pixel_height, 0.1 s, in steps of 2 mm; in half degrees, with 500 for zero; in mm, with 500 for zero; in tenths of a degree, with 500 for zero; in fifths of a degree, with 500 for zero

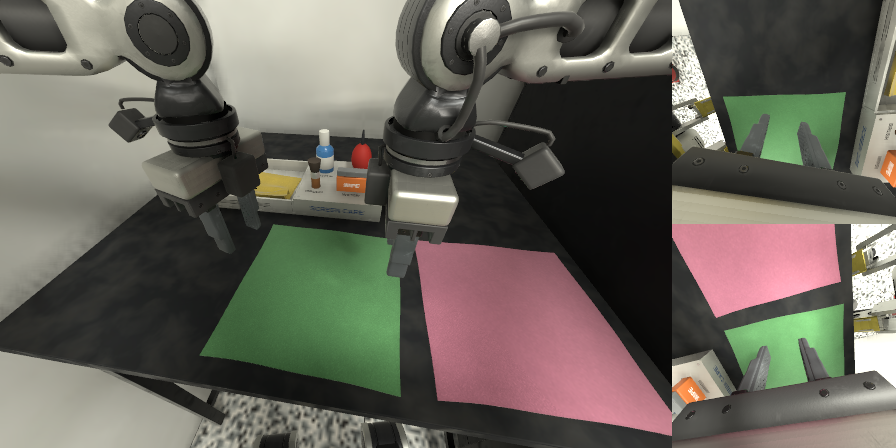R 75 217 191, 0 100 -1, -17 -1 -98, 40. L -131 218 228, -1 100 0, 43 1 90, 40. Base. Head -5 42. Camera 1123, 0 67 74, 100 0 0

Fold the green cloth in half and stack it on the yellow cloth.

R392263440500500500500 L243242439500500499500 B500500500
